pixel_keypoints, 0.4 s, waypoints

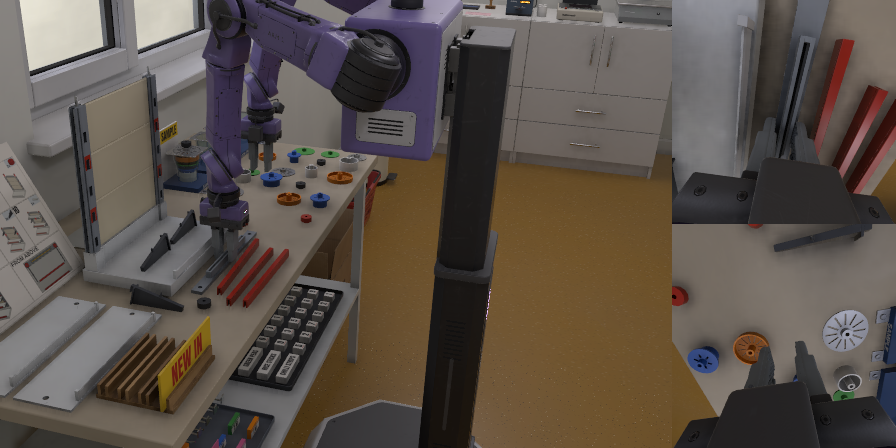R -192 -150 1914, -4 91 42, -96 -14 23, 27. L -241 64 1637, -3 91 42, 96 14 -23, 21. Base. Camera 1521, 3 -91 -41

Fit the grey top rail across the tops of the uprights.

R424344500 L384414477390493479381492476 B500500500
